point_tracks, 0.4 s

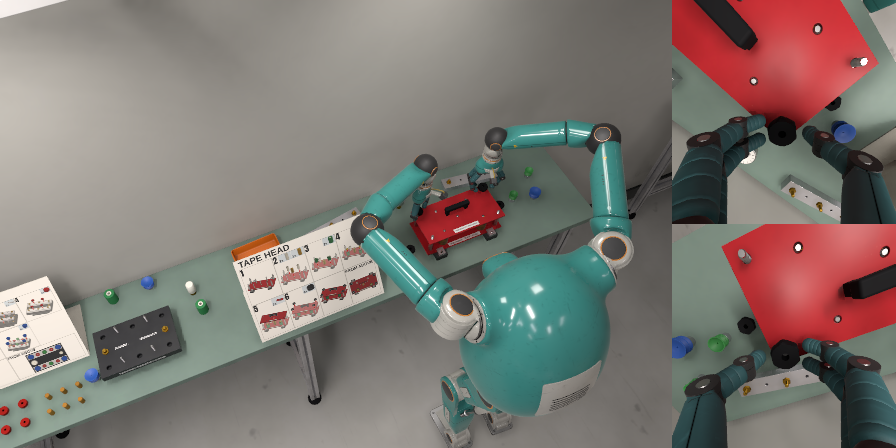R 499 -130 2055, 3 55 83, -100 8 -1, 39, tips 0 -29 145, 12 28 147, -12 28 147. L 272 -45 2010, 2 55 84, -41 77 -49, 40, tips 0 29 145, 12 -28 146, -12 -28 147. Base. Camera 2639, -4 -55 -83
0: (489.1, 161.8, 1.955)
1: (491.6, 183.7, 2.055)
2: (474.1, 185.0, 2.054)
3: (0.000, -0.029, 0.145)
4: (0.012, 0.028, 0.147)
5: (-0.012, 0.028, 0.147)
10: (420.8, 187.7, 1.909)
11: (414.3, 216.3, 1.995)
12: (420.4, 202.5, 2.025)
13: (0.000, 0.029, 0.145)
14: (0.012, -0.028, 0.146)
15: (-0.012, -0.028, 0.147)
base: (0.000, 0.000, 0.000)

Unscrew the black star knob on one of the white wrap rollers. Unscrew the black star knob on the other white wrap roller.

0: (489.3, 161.7, 1.954)
1: (489.3, 183.8, 2.054)
2: (476.7, 184.9, 2.053)
3: (0.000, -0.019, 0.145)
4: (0.012, 0.017, 0.147)
5: (-0.012, 0.018, 0.147)
10: (420.9, 187.6, 1.909)
11: (415.3, 214.2, 1.999)
12: (419.6, 204.2, 2.020)
13: (0.000, 0.019, 0.145)
14: (0.012, -0.018, 0.146)
15: (-0.012, -0.017, 0.147)
